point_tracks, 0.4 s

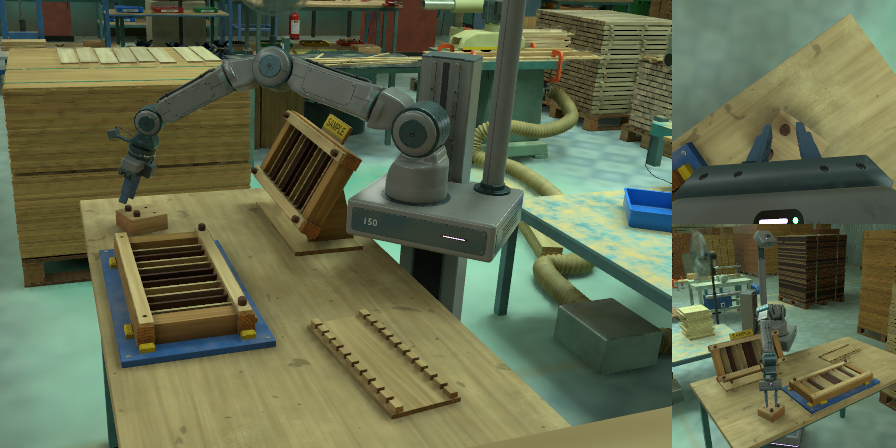R -549 -73 2036, -37 85 38, 18 -33 93, 34. Base. Camera 754, 4 -94 -35
0: (138.8, 155.0, 1.991)
1: (121.9, 198.3, 2.012)
2: (130.7, 192.2, 2.061)
base: (0.000, 0.000, 0.000)

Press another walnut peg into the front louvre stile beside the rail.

0: (139.4, 164.3, 2.000)
1: (122.5, 207.3, 2.020)
2: (131.3, 201.1, 2.070)
